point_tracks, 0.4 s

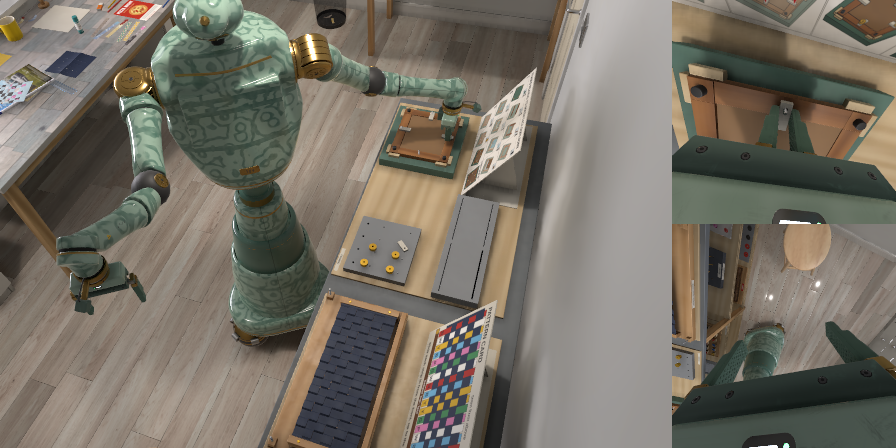R -510 182 1304, 6 61 79, -97 23 -10, 110. L 410 -323 2048, 6 61 79, -33 76 -56, 15. Base. Camera 1510, -6 -62 -79
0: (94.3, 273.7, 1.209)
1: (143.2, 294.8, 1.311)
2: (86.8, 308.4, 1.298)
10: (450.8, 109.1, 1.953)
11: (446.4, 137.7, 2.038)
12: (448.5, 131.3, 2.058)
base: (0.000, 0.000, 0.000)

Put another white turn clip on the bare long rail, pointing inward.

0: (94.3, 273.8, 1.209)
1: (143.2, 294.8, 1.311)
2: (86.8, 308.5, 1.298)
10: (450.8, 109.2, 1.953)
11: (445.8, 139.7, 2.033)
12: (449.0, 129.5, 2.063)
